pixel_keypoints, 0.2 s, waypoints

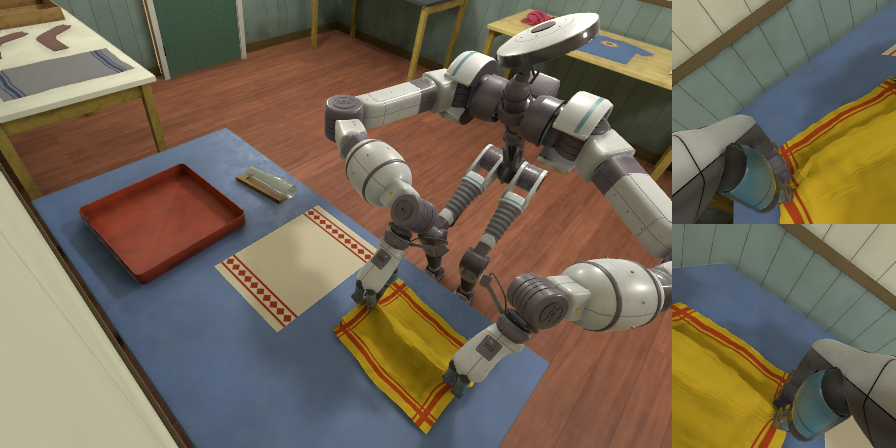R 89 195 979, -8 71 70, -74 43 -52, 0, tips 21 47 154, 30 64 155, 6 61 154. L 266 341 851, -9 71 70, 74 -42 52, 0, tips 21 -50 154, 29 -69 154, 5 -62 155. Base. Camera 877, 8 -71 -70

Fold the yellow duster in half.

R542564490537606491531613491t502519494i499487495m501494497 L640687487624723488619731488t502482494i500509497m501506497 B500500500
